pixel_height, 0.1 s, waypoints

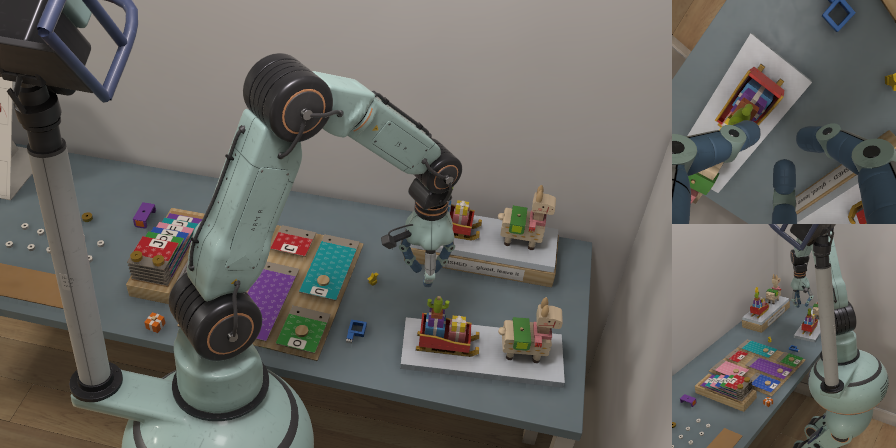R 167 1161 1069, 2 100 -5, 2 5 100, 28, tips 0 -29 146, 16 10 146, -16 10 147. Base. Camera 1354, 0 70 72, 100 1 0

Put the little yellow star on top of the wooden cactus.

R396259139502453503499t500499500i499499500m500500500 B500501500
